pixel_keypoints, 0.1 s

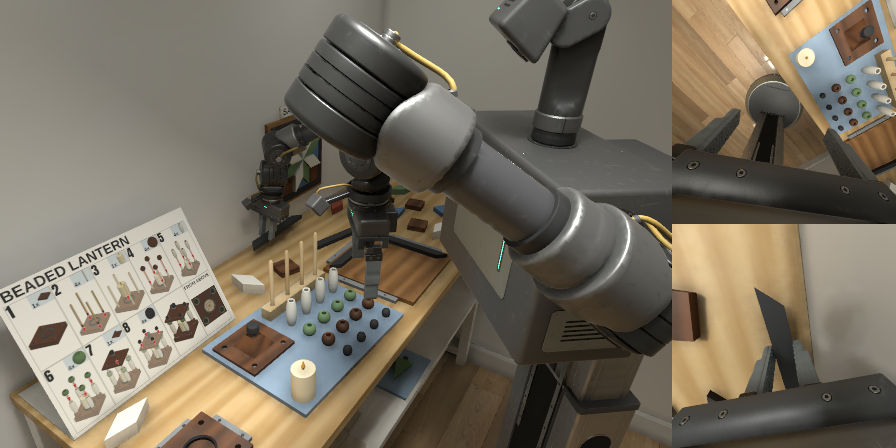R -210 29 1485, -16 83 53, -85 -40 36, 25. L 46 76 808, -3 88 47, -12 -47 87, 110. Base. Camera 779, 3 -88 -47

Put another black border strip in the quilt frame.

R434460498433513501428509495 L531470500 B500500500
